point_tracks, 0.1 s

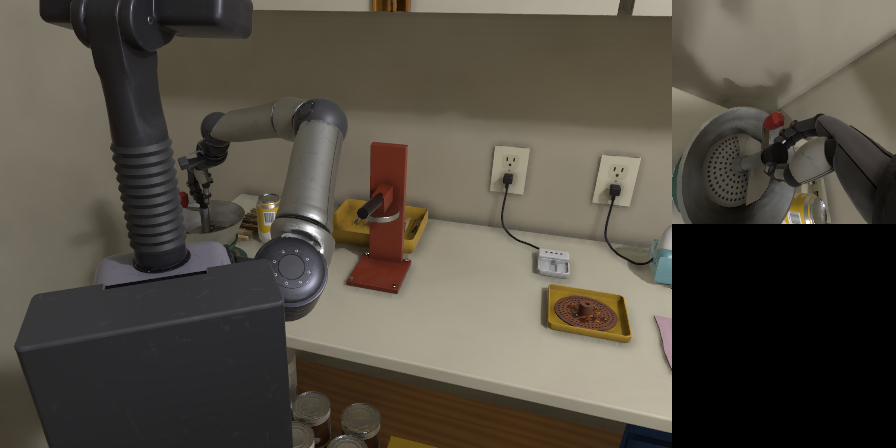R -305 -61 1240, 2 90 43, -63 -32 71, 24, tips 11 21 104, 21 57 105, 6 59 105, -9 34 50. Base. Camera 671, -2 -90 -44
0: (194.0, 145.5, 1.188)
1: (205.6, 199.1, 1.224)
2: (196.8, 193.5, 1.255)
3: (0.011, 0.021, 0.104)
4: (0.021, 0.057, 0.105)
5: (0.006, 0.059, 0.105)
6: (-0.009, 0.034, 0.050)
base: (0.000, 0.000, 0.000)

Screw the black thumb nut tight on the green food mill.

0: (194.5, 145.2, 1.188)
1: (200.2, 198.3, 1.227)
2: (202.6, 193.3, 1.253)
3: (0.015, 0.041, 0.098)
4: (0.019, 0.048, 0.102)
5: (0.005, 0.049, 0.102)
6: (-0.009, 0.035, 0.049)
